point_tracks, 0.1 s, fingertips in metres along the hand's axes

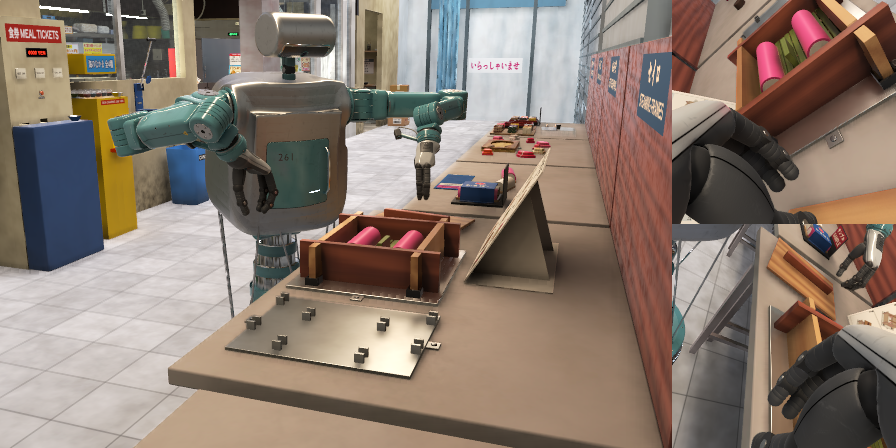R -178 -35 1399, 0 97 25, 73 -17 66, 24, tips 15 27 124, 21 66 125, 4 66 125. L 228 -82 1728, 0 97 24, 10 -24 96, 29, tips 15 -25 124, 21 -69 125, 4 -69 125. Base. Camera 456, 0 -97 -25
0: (250.8, 151.2, 1.370)
1: (244.3, 208.2, 1.385)
2: (260.9, 205.1, 1.414)
3 thumb: (0.015, 0.027, 0.124)
4 index: (0.021, 0.066, 0.125)
5 middle: (0.004, 0.066, 0.125)
10: (422.4, 147.0, 1.699)
11: (420.6, 190.2, 1.752)
12: (421.0, 193.9, 1.704)
13 thumb: (0.015, -0.025, 0.124)
14 index: (0.021, -0.069, 0.125)
15 middle: (0.004, -0.069, 0.125)
base: (0.000, 0.000, 0.000)

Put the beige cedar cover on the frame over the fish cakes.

0: (250.8, 151.1, 1.370)
1: (244.3, 208.1, 1.385)
2: (260.8, 205.0, 1.414)
10: (424.0, 147.7, 1.734)
11: (423.7, 190.1, 1.786)
12: (421.1, 193.6, 1.740)
